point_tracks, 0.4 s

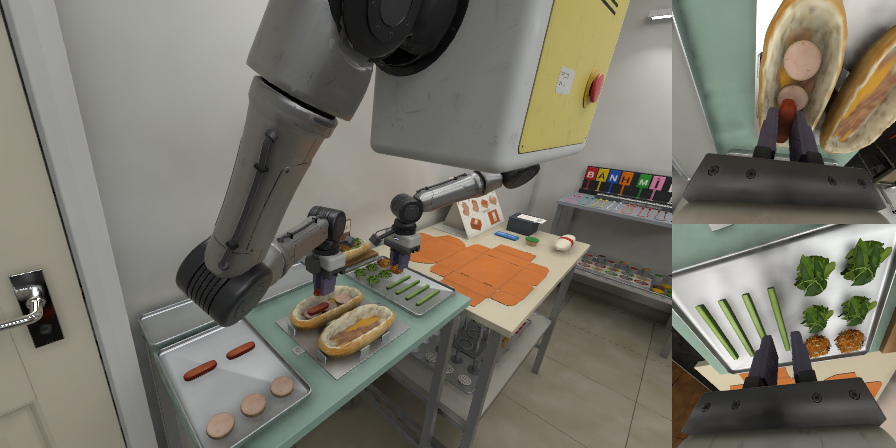R 192 117 952, -4 93 36, -64 -30 71, 20. L -30 159 795, -4 93 36, 66 29 -69, 17. Camera 514, 4 -93 -35
0: (402.9, 224.9, 0.909)
1: (403.5, 264.3, 0.938)
2: (393.3, 259.3, 0.966)
10: (324.7, 242.5, 0.753)
11: (327.9, 289.0, 0.783)
12: (318.5, 282.6, 0.808)

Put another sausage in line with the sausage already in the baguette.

0: (403.0, 224.9, 0.909)
1: (403.5, 264.4, 0.938)
2: (393.3, 259.3, 0.966)
10: (340.4, 240.2, 0.771)
11: (342.7, 285.4, 0.802)
12: (333.8, 279.7, 0.826)
